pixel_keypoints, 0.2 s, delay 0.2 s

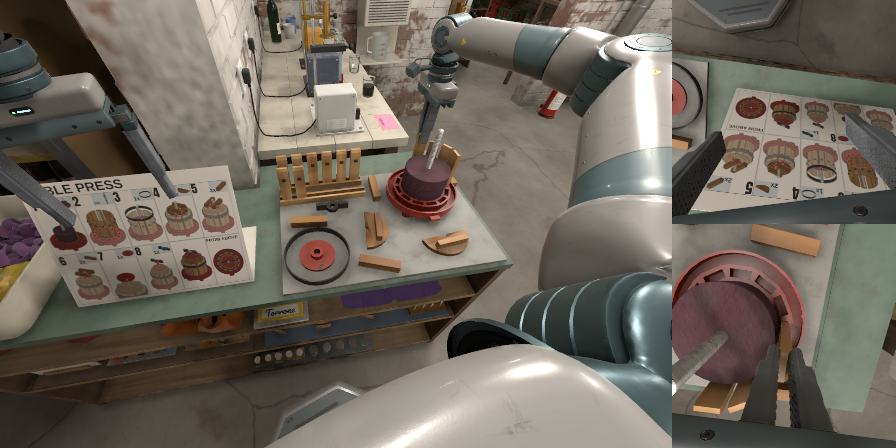R 264 -264 770, 0 65 76, -17 -75 64, 11. L -333 -34 389, 0 65 76, -90 33 -28, 128. Base. Camera 610, 0 -64 -76

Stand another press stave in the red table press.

R595317513585378516583373507 B500500500
